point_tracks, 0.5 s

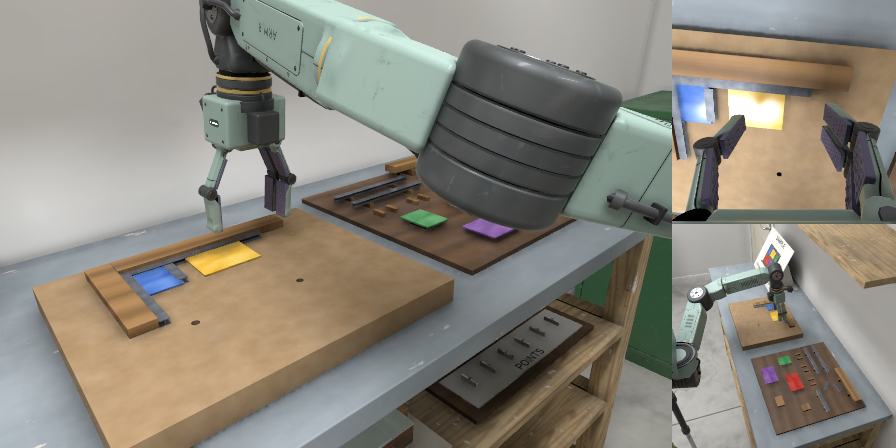R -114 -16 634, -5 91 41, 72 -25 65, 84. Base. Camera 313, -3 -92 -39
0: (244.2, 118.0, 0.584)
1: (211.0, 221.0, 0.600)
2: (278.5, 201.7, 0.667)
base: (0.000, 0.000, 0.000)

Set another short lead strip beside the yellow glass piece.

0: (334.3, 109.4, 0.636)
1: (288.7, 197.8, 0.658)
2: (332.4, 179.3, 0.738)
